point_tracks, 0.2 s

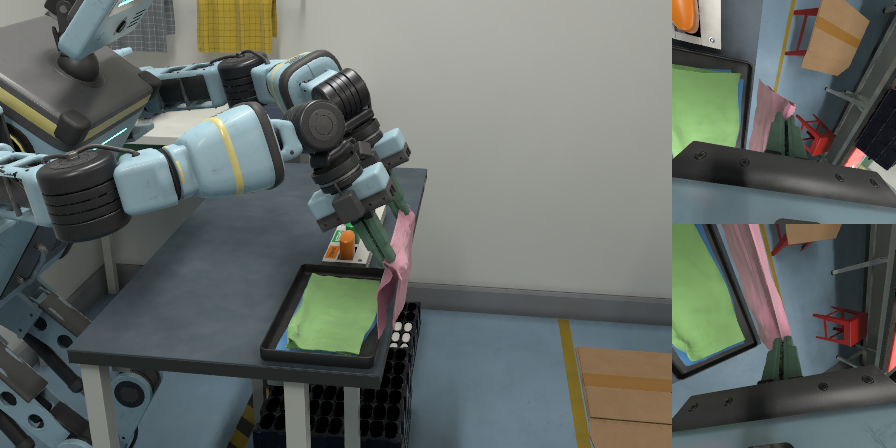R 69 44 1159, 48 84 26, 86 -39 -34, 2. L 105 -25 1342, 47 84 26, 87 -38 -32, 2. Base. Camera 642, -2 -93 -38
0: (342.9, 181.7, 1.128)
1: (376.9, 256.7, 1.162)
2: (390.6, 250.8, 1.155)
10: (365.3, 144.4, 1.311)
11: (405.1, 205.3, 1.338)
12: (393.1, 210.5, 1.345)
base: (0.000, 0.000, 0.000)

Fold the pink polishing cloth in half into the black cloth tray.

0: (343.2, 181.8, 1.127)
1: (378.0, 256.6, 1.161)
2: (390.4, 251.2, 1.154)
10: (366.1, 144.2, 1.313)
11: (405.4, 205.0, 1.341)
12: (394.6, 209.8, 1.348)
